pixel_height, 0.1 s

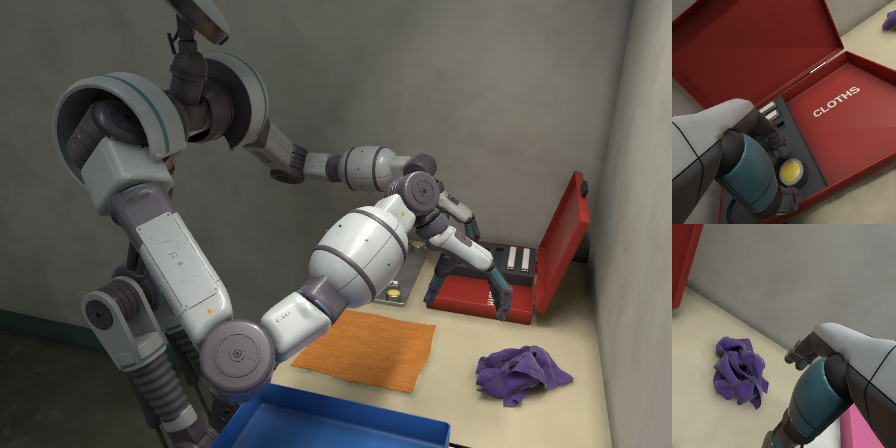R 258 591 1018, 0 100 0, 94 0 -33, 119, tips 21 -14 152, 30 130 154, 6 130 155. L 352 722 1574, 1 100 -1, -95 1 33, 43, tips 21 -26 153, 30 -90 155, 5 -89 154. Base. Camera 802, 0 38 92, 100 0 0

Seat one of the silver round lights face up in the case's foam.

R464301212 L448245080500500501499t500500500i499500500 B500500500
